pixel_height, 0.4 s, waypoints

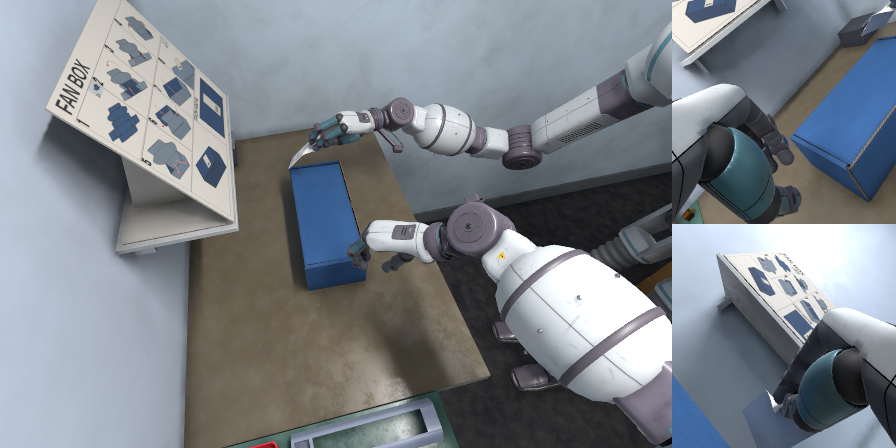R -67 638 773, -86 48 -17, -37 -81 -45, 0, tips 13 55 151, 26 62 151, 6 68 153. L 70 638 393, -20 98 7, 94 21 -28, 26, tips 21 -34 153, 30 -81 155, 5 -82 155. Base. Camera 846, -2 79 61, 100 3 0

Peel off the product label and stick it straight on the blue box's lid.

R328167203518481505500t521529487i503486493m501487493 L376261208500500500499t500500500 B500500500
